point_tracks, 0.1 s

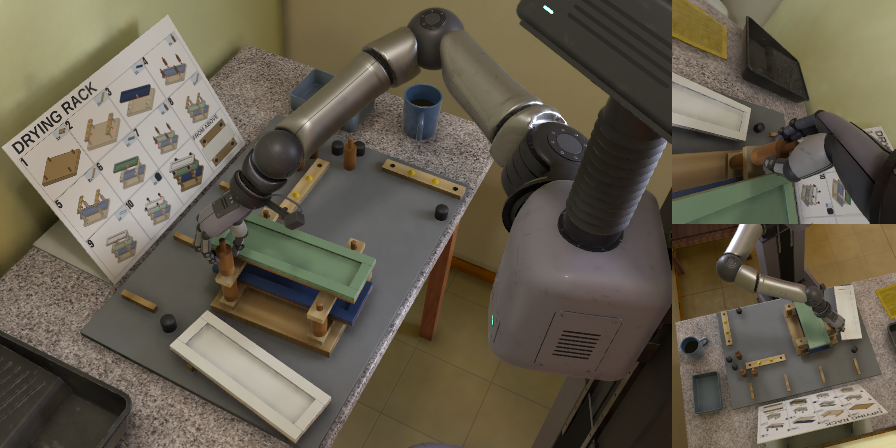R -177 46 1145, -4 64 77, -93 25 -26, 18, tips 13 22 104, 20 53 105, 5 52 105, -8 36 46. Base. Camera 1055, 1 -66 -75
0: (216.4, 201.7, 1.053)
1: (234.3, 249.1, 1.150)
2: (210.7, 255.3, 1.141)
3: (0.013, 0.022, 0.104)
4: (0.020, 0.053, 0.105)
5: (0.005, 0.052, 0.105)
6: (-0.008, 0.036, 0.046)
base: (0.000, 0.000, 0.000)

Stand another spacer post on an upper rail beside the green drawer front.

0: (217.6, 206.5, 1.061)
1: (230.8, 254.3, 1.156)
2: (216.8, 258.1, 1.150)
3: (0.013, 0.042, 0.098)
4: (0.019, 0.045, 0.102)
5: (0.005, 0.041, 0.100)
